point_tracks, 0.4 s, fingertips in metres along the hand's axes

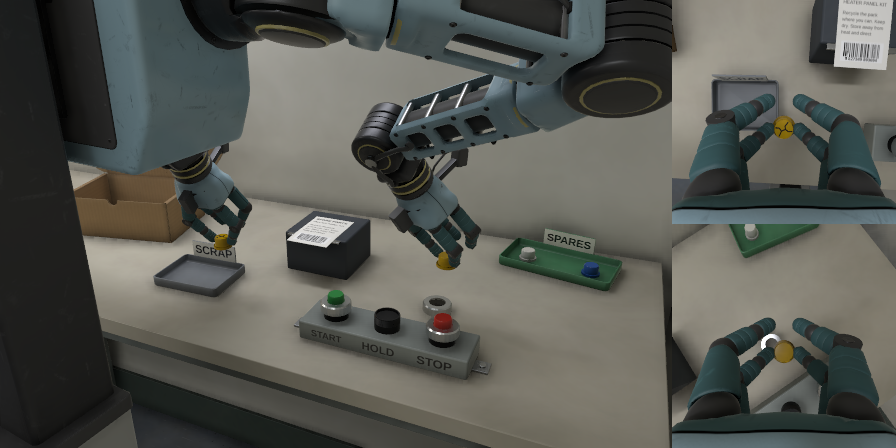R 172 32 878, 51 63 59, 51 33 -80, 17, tips 19 -16 131, 19 17 131, -19 18 131, -19 -18 131. L -179 6 972, 21 63 75, 92 12 -36, 17, tips 19 17 131, 19 -17 131, -19 -18 131, -19 18 131. Base. Camera 1277, -2 -92 -39
0: (417.4, 190.6, 0.808)
1: (444.0, 240.5, 0.893)
2: (460.5, 249.4, 0.864)
3 thumb: (0.019, -0.016, 0.131)
4 index: (0.019, 0.017, 0.131)
5 middle: (-0.019, 0.018, 0.131)
6 ring: (-0.019, -0.018, 0.131)
10: (196.5, 175.8, 0.882)
11: (234.6, 228.2, 0.965)
12: (215.0, 225.4, 0.979)
13 thumb: (0.019, 0.017, 0.131)
14 index: (0.019, -0.017, 0.131)
15 middle: (-0.019, -0.018, 0.131)
16 ring: (-0.019, 0.018, 0.131)
base: (0.000, 0.000, 0.000)

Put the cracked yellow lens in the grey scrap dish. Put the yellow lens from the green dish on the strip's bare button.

0: (352.0, 214.7, 0.760)
1: (389.9, 266.4, 0.841)
2: (403.6, 277.6, 0.810)
5 middle: (-0.019, 0.007, 0.128)
6 ring: (-0.019, -0.008, 0.128)
10: (169.3, 186.3, 0.927)
11: (202.1, 233.7, 1.017)
12: (181.6, 232.6, 1.024)
13 thumb: (0.019, 0.016, 0.131)
15 middle: (-0.019, -0.008, 0.128)
16 ring: (-0.019, 0.007, 0.128)
